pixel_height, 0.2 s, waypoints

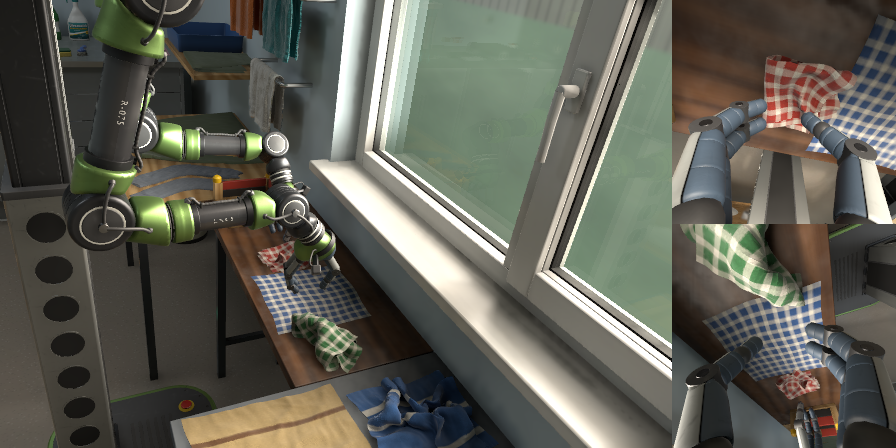R 11 703 988, -3 99 17, -98 0 -18, 47, tips 0 -33 146, 12 32 147, -12 31 147. L -77 742 1278, 0 100 1, 56 1 -83, 38, tips 0 28 146, 12 -27 146, -12 -27 147. Base. Camera 822, 5 48 88, 99 -10 0

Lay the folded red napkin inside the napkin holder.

R308283119500500500501t500500500i500500500m500500500 L278233069499502500496t500496499i500503499m500503499 B500500500
